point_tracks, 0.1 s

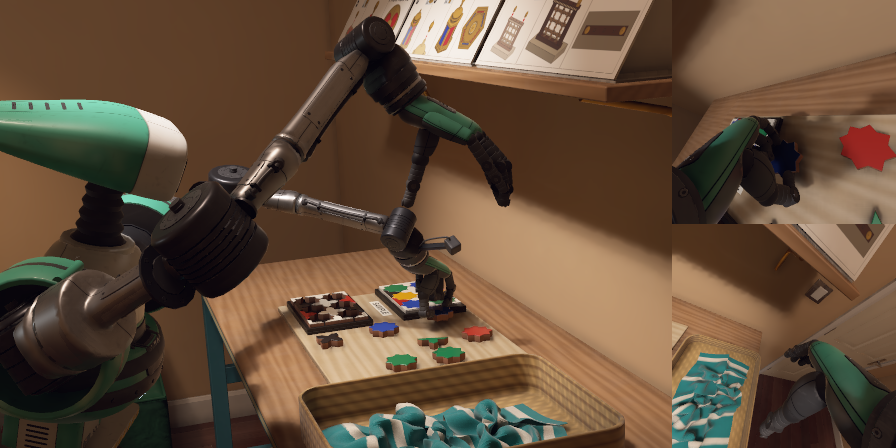R 151 -35 1209, 6 97 23, 100 -4 -8, 96, tips 15 -12 123, 21 106 124, 4 106 125, -13 107 122, -28 104 102. L 199 177 1855, 7 97 22, -57 22 -79, 26, tips 17 -18 107, 16 -75 108, 6 -43 68, -10 -40 60, -21 -39 55. Base. Camera 636, -6 -97 -23
0: (450.7, 101.0, 1.182)
1: (408.0, 197.5, 1.213)
2: (499.7, 193.4, 1.204)
3: (0.015, -0.012, 0.123)
4: (0.021, 0.106, 0.124)
5: (0.004, 0.106, 0.125)
6: (-0.013, 0.107, 0.122)
7: (-0.028, 0.104, 0.102)
10: (434.2, 254.2, 1.829)
11: (431.1, 317.0, 1.837)
12: (442.4, 310.0, 1.874)
13: (0.017, -0.018, 0.107)
14: (0.016, -0.075, 0.108)
15: (0.006, -0.043, 0.068)
16: (-0.010, -0.040, 0.060)
17: (-0.021, -0.039, 0.055)
base: (0.000, 0.000, 0.000)

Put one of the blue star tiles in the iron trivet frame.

0: (450.3, 100.9, 1.182)
1: (407.7, 197.4, 1.213)
2: (499.4, 193.3, 1.204)
10: (424.7, 245.3, 1.838)
11: (423.4, 306.7, 1.853)
12: (431.4, 302.2, 1.877)
13: (0.016, -0.025, 0.105)
14: (0.017, -0.068, 0.106)
15: (0.007, -0.043, 0.066)
16: (-0.010, -0.040, 0.058)
17: (-0.021, -0.039, 0.053)
